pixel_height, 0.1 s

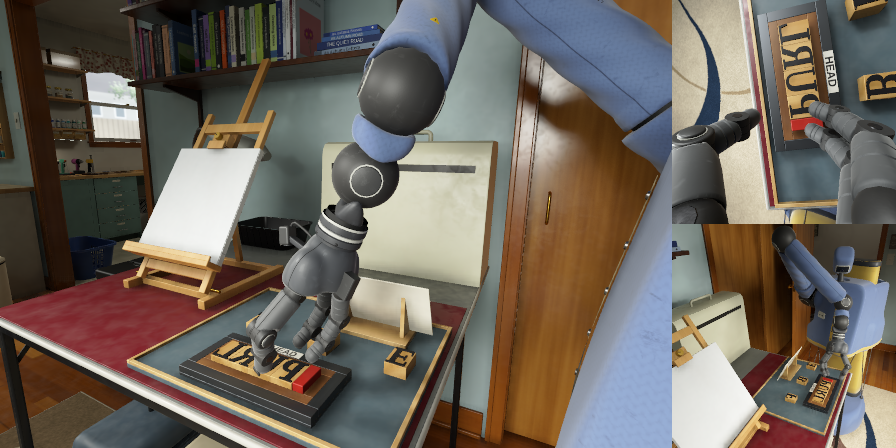R -64 268 454, -37 92 14, 63 14 77, 58, tips 0 -41 176, 15 40 178, -15 39 178. Base. Camera 361, 0 20 98, 100 0 0

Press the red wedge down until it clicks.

R284353088503500510500t500500500i500500500m500500500 B500500500
